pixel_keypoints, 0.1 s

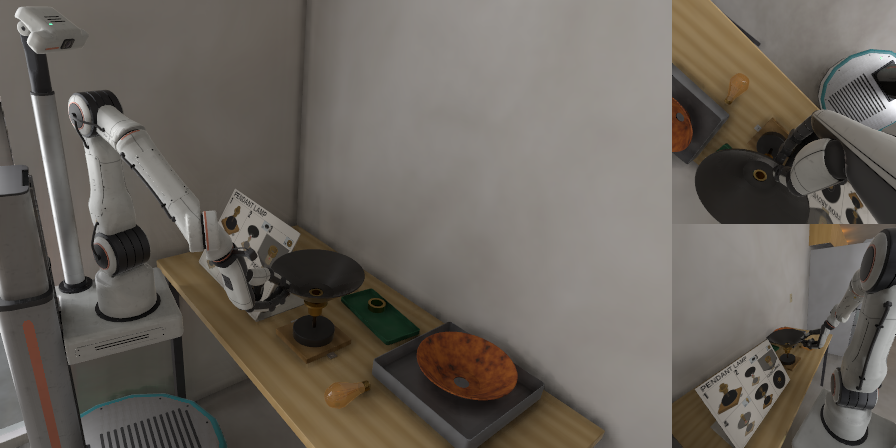R -137 166 1253, 67 6 74, -25 96 14, 0, tips 24 58 176, 30 79 174, 6 77 172, -14 57 94, -31 55 84. Camera 905, 8 -91 -42

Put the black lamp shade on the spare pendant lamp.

R410600503448592502446602502t503528488i499488495m500488494r500500500l500500500
